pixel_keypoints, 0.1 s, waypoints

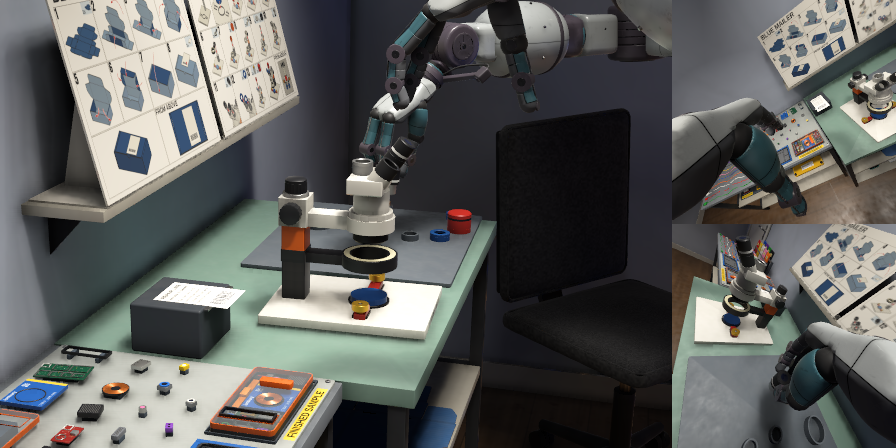R 101 -101 2010, -12 96 26, -79 7 -61, 21, tips 22 36 153, 34 78 155, 9 76 154. L 148 -148 1282, -1 95 30, 98 8 -21, 119, tips 22 14 152, 30 -130 154, 6 -130 154. Base. Camera 662, 1 -96 -30

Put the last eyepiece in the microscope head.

R585277457572379454560377459t502514497i498490497m499494498 L633149500688311500568301500 B500500500
